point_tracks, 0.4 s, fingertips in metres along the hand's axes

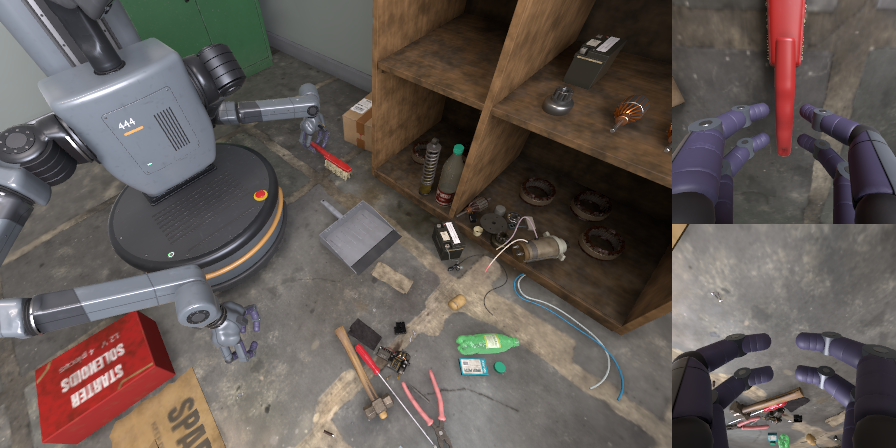R -251 336 906, 26 58 77, -1 -80 60, 26, tips 22 -23 156, 22 23 156, -22 23 156, -22 -23 156. L -98 -378 1491, 5 57 82, -73 58 -35, 38, tips 22 29 176, 22 -28 176, -22 -29 176, -22 29 176. Camera 1019, -9 -60 -80
0: (228.1, 324.1, 0.813)
1: (248.3, 345.7, 0.892)
2: (250.8, 329.5, 0.919)
3 thumb: (0.022, -0.023, 0.156)
4 index: (0.022, 0.023, 0.156)
5 middle: (-0.022, 0.023, 0.156)
6 ring: (-0.022, -0.023, 0.156)
10: (311.9, 124.2, 1.393)
11: (310.2, 147.8, 1.481)
12: (319.2, 141.9, 1.502)
13 thumb: (0.022, 0.029, 0.176)
14 index: (0.022, -0.028, 0.176)
15 middle: (-0.022, -0.029, 0.176)
16 ring: (-0.022, 0.029, 0.176)

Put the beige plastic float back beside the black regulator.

0: (228.2, 324.0, 0.813)
1: (248.4, 345.7, 0.892)
2: (250.8, 329.5, 0.920)
4 index: (0.022, 0.022, 0.156)
6 ring: (-0.022, -0.022, 0.156)
10: (311.8, 113.7, 1.333)
11: (307.3, 140.6, 1.416)
12: (322.0, 131.5, 1.448)
13 thumb: (0.022, 0.045, 0.176)
14 index: (0.022, -0.044, 0.176)
15 middle: (-0.022, -0.045, 0.176)
16 ring: (-0.022, 0.045, 0.176)
